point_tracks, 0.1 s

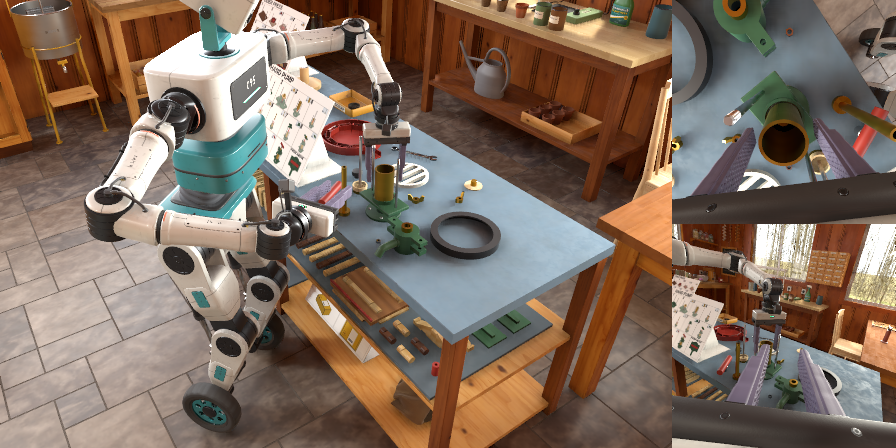R 2 -76 1290, 46 -41 79, 89 26 -38, 40. L 143 -141 1731, 1 81 59, -100 4 -4, 80. Base. Camera 1037, -1 -81 -59
0: (309.0, 210.0, 1.196)
1: (323.8, 185.5, 1.302)
2: (348.0, 192.0, 1.279)
10: (385.1, 139.1, 1.661)
11: (366.6, 176.0, 1.729)
12: (400.3, 174.6, 1.734)
base: (0.000, 0.000, 0.000)

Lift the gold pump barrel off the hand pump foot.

0: (308.9, 209.9, 1.196)
1: (323.9, 185.5, 1.302)
2: (348.0, 192.0, 1.279)
10: (385.0, 139.2, 1.661)
11: (373.3, 175.8, 1.730)
12: (393.6, 175.0, 1.733)
